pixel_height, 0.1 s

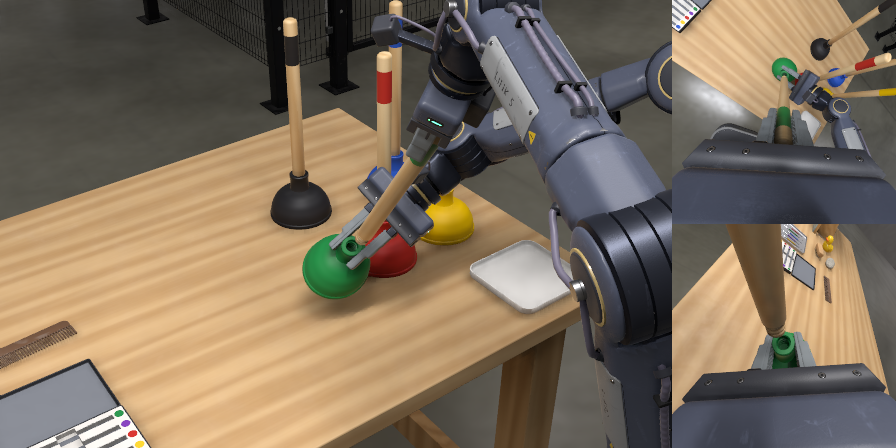R -6 743 1033, -76 55 -35, -64 -55 54, 27. L 85 492 900, -24 86 45, 39 -33 86, 21. Camera 869, -2 56 83, 100 3 0

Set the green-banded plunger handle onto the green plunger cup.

R346251127500500500498 L419143372500500500490
